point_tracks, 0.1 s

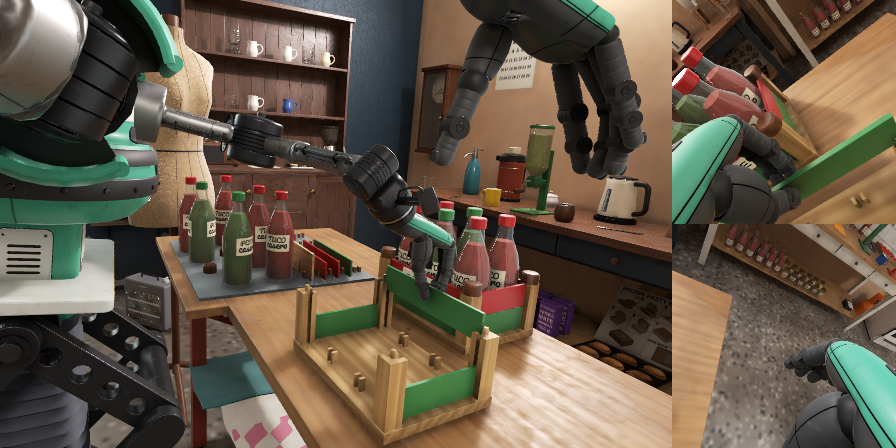R 140 -53 334, -7 97 21, 99 4 11, 96, tips 15 -12 123, 21 106 124, 4 106 125, -13 107 122, -28 104 102. L 148 106 692, 1 97 24, -87 12 -47, 1, tips 15 -39 125, 23 -55 126, 6 -56 126, -10 -43 56, -22 -42 51. Base. Camera 368, 6 -98 -21
0: (543.4, -16.5, 0.309)
1: (444.2, 149.1, 0.327)
2: (586.8, 158.5, 0.341)
3: (0.015, -0.012, 0.123)
4: (0.021, 0.106, 0.124)
5: (0.004, 0.106, 0.125)
6: (-0.013, 0.107, 0.122)
7: (-0.028, 0.104, 0.102)
10: (431.8, 216.4, 0.663)
11: (423.0, 291.1, 0.687)
12: (433.3, 288.5, 0.697)
13: (0.015, -0.039, 0.125)
14: (0.023, -0.055, 0.126)
15: (0.006, -0.056, 0.126)
16: (-0.010, -0.043, 0.056)
17: (-0.022, -0.042, 0.051)
base: (0.000, 0.000, 0.000)

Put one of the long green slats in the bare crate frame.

0: (543.4, -16.6, 0.309)
1: (444.2, 149.1, 0.327)
2: (586.8, 158.5, 0.341)
10: (430.5, 219.8, 0.665)
11: (422.8, 294.3, 0.689)
12: (432.6, 291.7, 0.698)
13: (0.016, -0.051, 0.121)
14: (0.022, -0.049, 0.124)
15: (0.006, -0.049, 0.122)
17: (-0.021, -0.041, 0.052)
